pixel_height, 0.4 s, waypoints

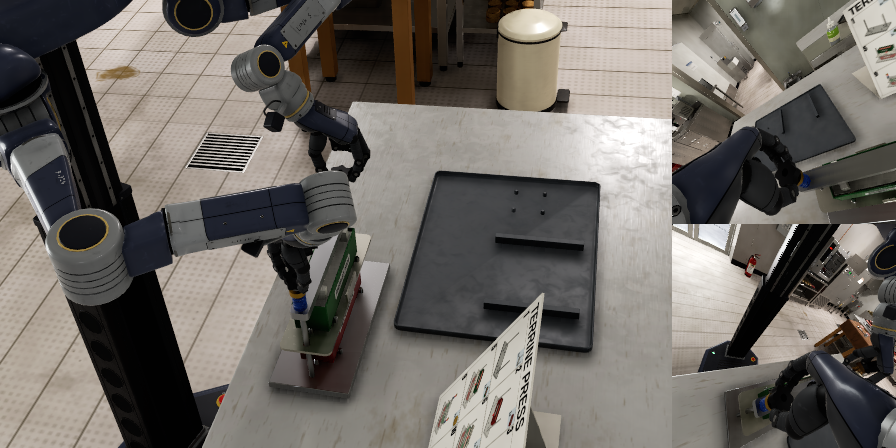R -150 907 975, 0 100 0, -52 0 85, 28, tips 14 23 124, 24 65 125, 6 66 126, -10 41 61, -21 39 55. L -80 908 1230, 0 100 0, -100 0 1, 28, tips 15 -24 124, 24 -67 125, 6 -67 125, -10 -40 62, -21 -40 56. Base. Camera 1151, -6 64 77, 100 10 0

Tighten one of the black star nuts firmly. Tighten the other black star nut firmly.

R293276244500590500485t504529490i498485495m500484493r500500497l500501497 L339171243500585500485t502473492i498515496m500512496r500500496l500499497 B500500500
